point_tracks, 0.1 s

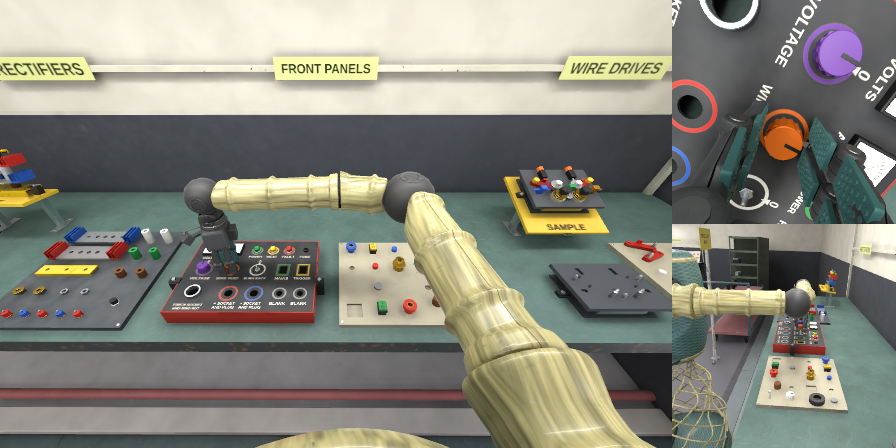R -317 116 770, 0 79 61, -22 -60 77, 40. Base. Head -12 38. Camera 1441, 0 -79 -61
0: (215.8, 230.8, 0.696)
1: (226.2, 269.7, 0.747)
2: (228.2, 255.3, 0.793)
base: (0.000, 0.000, 0.000)
head: (-0.209, 0.668)

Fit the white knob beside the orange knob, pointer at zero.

0: (215.3, 226.4, 0.686)
1: (225.9, 266.2, 0.736)
2: (227.9, 251.8, 0.782)
head: (-0.208, 0.668)
